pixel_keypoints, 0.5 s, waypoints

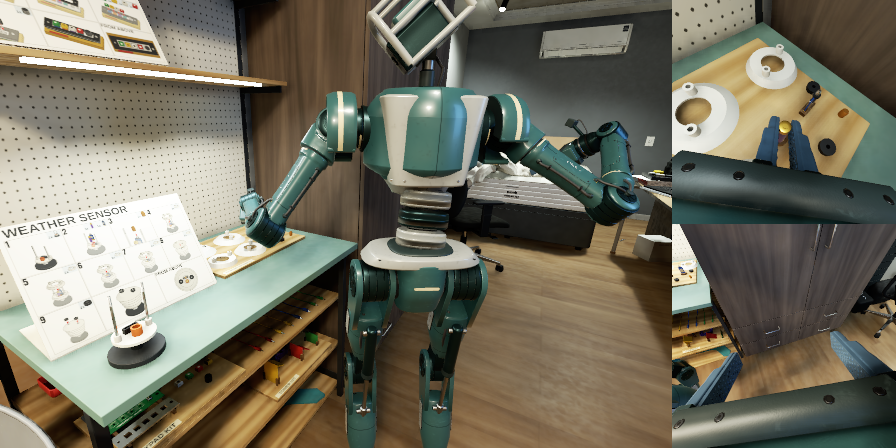R 698 -200 1166, -52 29 80, 69 -41 60, 110. L -297 9 1341, -4 39 92, 100 1 4, 13. Base. Camera 504, 1 -95 -31

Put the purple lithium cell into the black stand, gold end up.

R740387500 L397444359404474368398474366
